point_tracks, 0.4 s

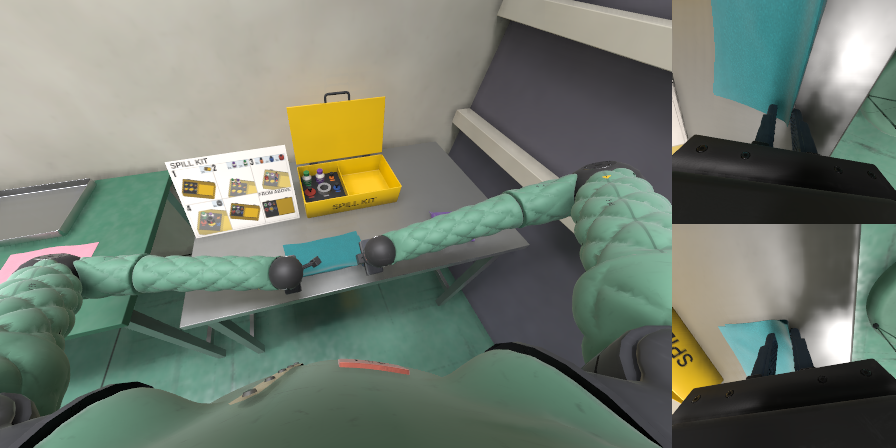R 104 132 819, -9 27 96, 22 95 -24, 20. L -148 181 781, -9 26 96, 21 95 -24, 20. Base. Head -5 52. Camera 753, 0 -61 -79
0: (371.4, 254.8, 0.704)
1: (362.0, 253.7, 0.824)
2: (364.7, 264.6, 0.814)
10: (289.1, 273.2, 0.666)
11: (293.7, 280.6, 0.777)
12: (291.7, 269.0, 0.786)
base: (0.000, 0.000, 0.000)
head: (-0.090, 0.905)

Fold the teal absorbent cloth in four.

0: (375.0, 257.3, 0.656)
1: (363.7, 255.8, 0.776)
2: (368.3, 268.2, 0.765)
10: (288.9, 271.9, 0.625)
11: (294.7, 281.8, 0.734)
12: (291.0, 268.7, 0.745)
